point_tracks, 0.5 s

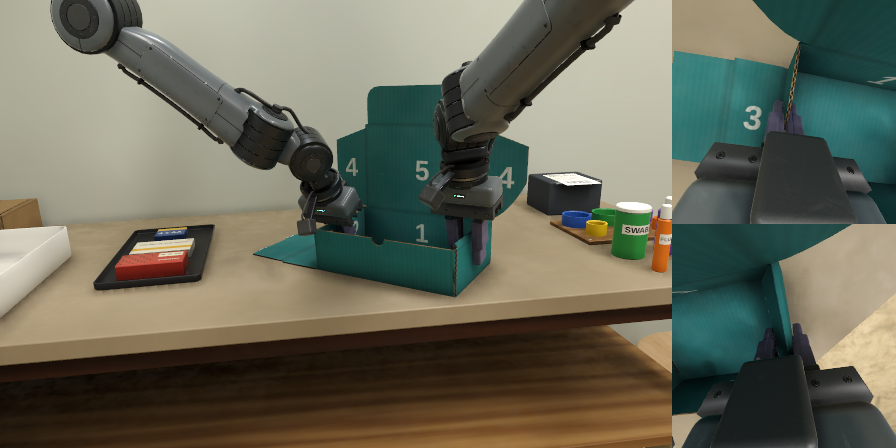R 206 45 805, 15 89 43, 84 12 -54, 26. L 21 34 948, 32 69 65, 84 11 -54, 6. Base. Camera 317, -4 -96 -28
0: (464.2, 180.3, 0.753)
1: (453.3, 249.4, 0.817)
2: (481.8, 253.9, 0.793)
10: (324.6, 193.8, 0.870)
11: (352.7, 242.5, 0.941)
12: (340.5, 240.6, 0.955)
base: (0.000, 0.000, 0.000)

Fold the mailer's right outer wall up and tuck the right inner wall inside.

0: (457.6, 205.1, 0.723)
1: (458.0, 259.8, 0.810)
2: (481.9, 263.7, 0.789)
10: (322.6, 201.4, 0.870)
11: (349.3, 249.1, 0.942)
12: (339.9, 247.4, 0.953)
